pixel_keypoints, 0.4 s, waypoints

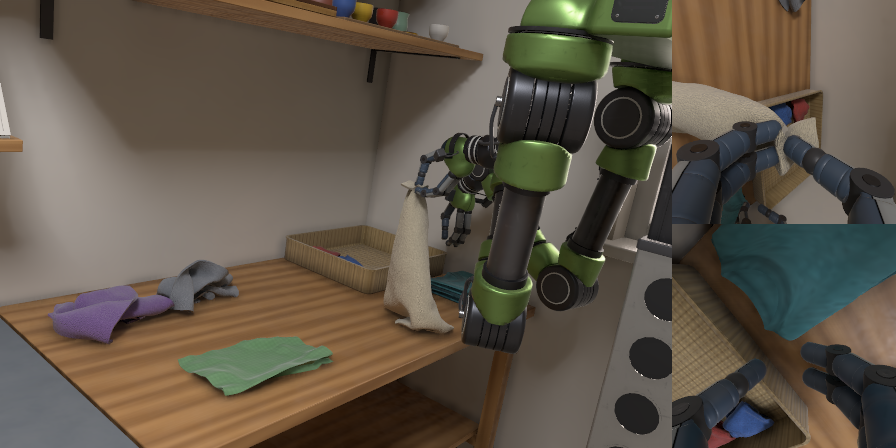R 302 36 1613, -23 92 32, 29 37 -88, 28, tips 0 -23 146, 12 22 146, -12 22 147. L 191 -86 1350, -61 50 61, -33 -86 38, 1, tips 0 8 143, 12 -10 145, -12 -9 145. Base. Camera 533, 13 -96 -23

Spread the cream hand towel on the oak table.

R624461484605519486616531483t500500500i500500500m500500500 L585422520550469515554477516t500485492i500513495m500511495 B500500500
